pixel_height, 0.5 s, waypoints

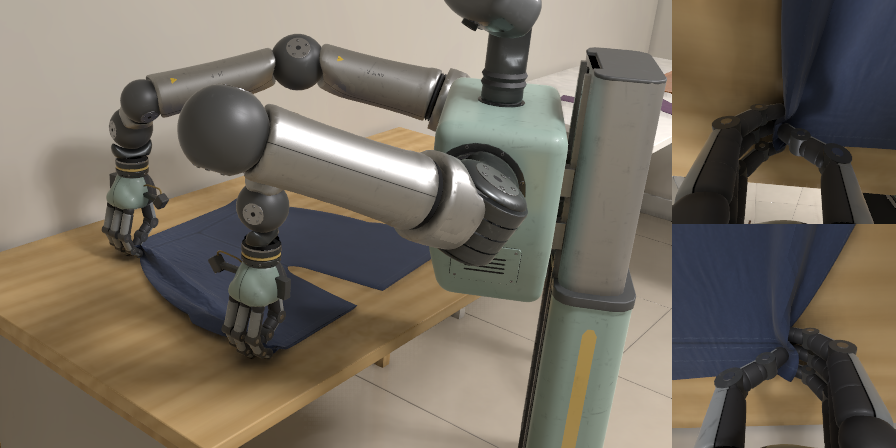R -345 703 1501, -1 100 -1, -60 -1 -80, 2, tips 0 -4 139, 23 9 144, 0 16 146, -23 8 143. L -81 705 1164, -1 100 0, 60 1 80, 0, tips 0 2 138, 23 -7 143, 0 -16 145, -23 -4 141. Base. Camera 721, 2 39 92, 100 -6 0

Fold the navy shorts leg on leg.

R135245016500500500498t500516491i500491496m500483494r500492497 L260345013500500500499t500485492i500508498m500518495r500505499 B500500500
